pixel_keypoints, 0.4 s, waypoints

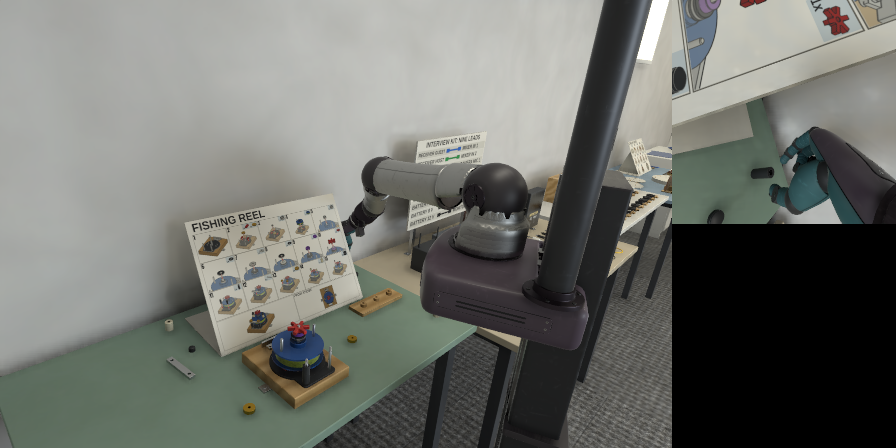R 10 100 1607, 0 80 60, -98 -12 17, 19, tips 15 24 125, 16 71 126, 6 44 74, -10 40 66, -21 39 59. Base. Camera 732, 6 -93 -35

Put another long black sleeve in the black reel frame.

R501513506506553506496551506t500500500i500500500m500500500r500500500l500500500
